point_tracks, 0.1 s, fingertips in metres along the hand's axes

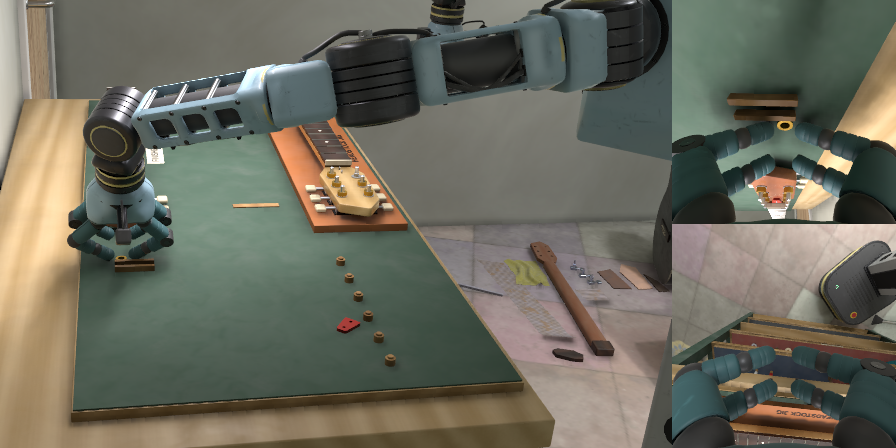R 189 -241 1766, -7 91 40, 36 40 -84, 13, tips 19 -15 109, 19 15 109, -19 14 109, -19 -14 109. L -284 37 1261, -15 69 70, -97 3 -24, 17, tips 19 17 109, 19 -16 109, -19 -16 109, -19 16 109. Base. Camera 574, 7 -91 -40
0: (444.3, 28.2, 1.718)
1: (432.8, 90.2, 1.780)
2: (440.9, 95.3, 1.752)
3 thumb: (0.019, -0.015, 0.109)
4 index: (0.019, 0.015, 0.109)
5 middle: (-0.019, 0.014, 0.109)
6 ring: (-0.019, -0.014, 0.109)
10: (119.4, 185.4, 1.177)
11: (106.0, 251.5, 1.257)
12: (134.6, 250.4, 1.266)
13 thumb: (0.019, 0.017, 0.109)
14 index: (0.019, -0.016, 0.109)
15 middle: (-0.019, -0.016, 0.109)
16 ring: (-0.019, 0.016, 0.109)
base: (0.000, 0.000, 0.000)

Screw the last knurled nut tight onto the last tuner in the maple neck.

0: (444.3, 28.2, 1.718)
1: (432.8, 90.3, 1.780)
2: (440.9, 95.3, 1.752)
3 thumb: (0.019, -0.015, 0.110)
4 index: (0.019, 0.014, 0.109)
10: (119.2, 185.7, 1.177)
11: (108.4, 251.6, 1.258)
12: (131.6, 250.8, 1.265)
13 thumb: (0.019, 0.012, 0.109)
14 index: (0.019, -0.011, 0.109)
15 middle: (-0.019, -0.011, 0.109)
16 ring: (-0.019, 0.011, 0.109)
